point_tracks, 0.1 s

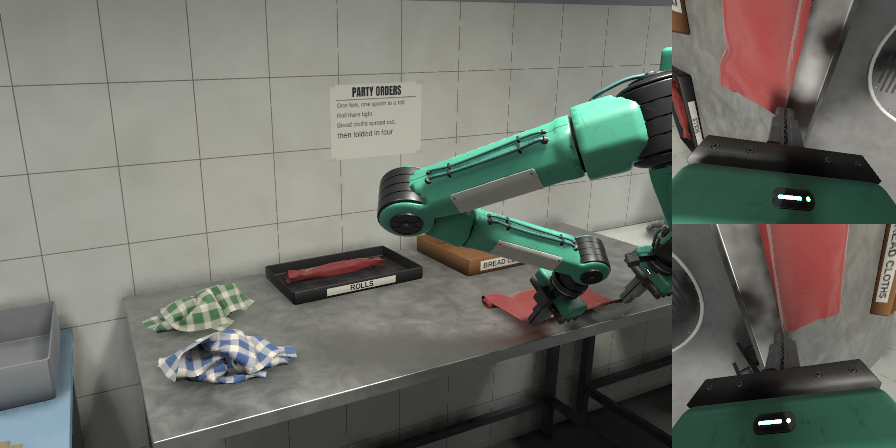R 681 169 1323, -21 66 72, -36 -74 57, 2. L 430 204 1217, -20 65 73, 35 74 -57, 2. Base. Camera 567, -3 -96 -27
0: (658.6, 264.2, 1.237)
1: (629.6, 299.2, 1.317)
2: (623.5, 291.6, 1.330)
10: (562.7, 285.9, 1.130)
11: (538.0, 322.2, 1.211)
12: (532.4, 313.7, 1.223)
base: (0.000, 0.000, 0.000)

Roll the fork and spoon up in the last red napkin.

0: (658.1, 268.4, 1.238)
1: (629.5, 303.5, 1.318)
2: (622.8, 295.1, 1.331)
10: (562.3, 290.6, 1.131)
11: (537.9, 326.9, 1.212)
12: (531.7, 317.5, 1.225)
